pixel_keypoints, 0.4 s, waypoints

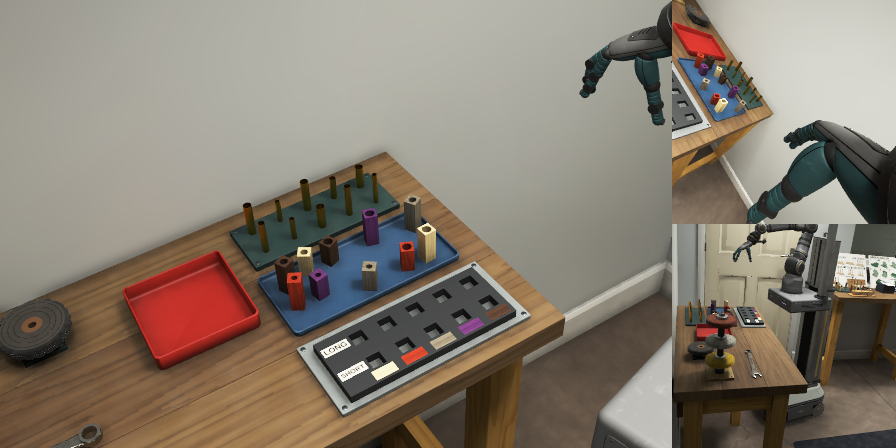R 355 -150 1031, 8 74 67, -68 -45 58, 81, tips 13 -10 103, 18 89 104, 3 90 105. Base. Camera 1673, -8 -74 -67

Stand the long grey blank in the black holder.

R795188499817342499746298499 B527581432
